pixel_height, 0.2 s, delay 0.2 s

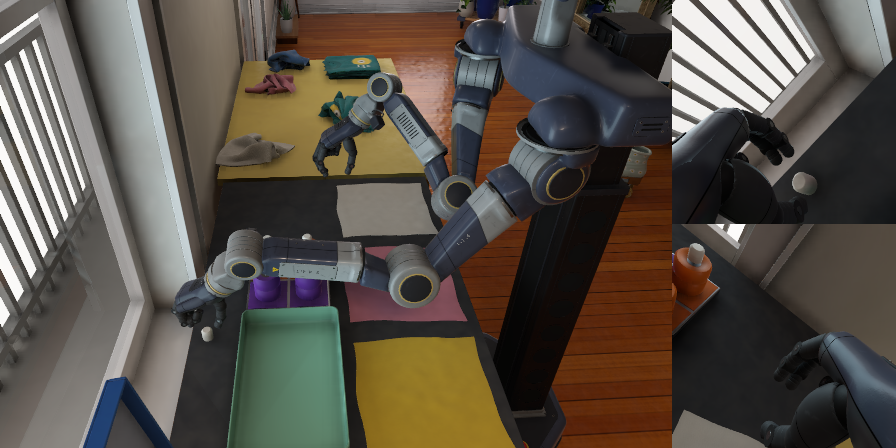R 2 683 1142, 0 100 0, -100 0 -5, 40, tips 15 19 124, 24 74 125, 6 74 125, -10 40 66, -22 39 60. L -265 799 742, 0 100 0, 98 0 -20, 40, tips 15 -20 124, 24 -75 125, 6 -75 125, -10 -40 66, -21 -39 60. Base. Camera 848, 0 60 80, 100 0 0

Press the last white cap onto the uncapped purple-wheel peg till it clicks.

R335169165t500500500m500501500r500500500l501500500 L205329024500500500501t500500500i500500501m500500500r500500500l500500499 B500500500
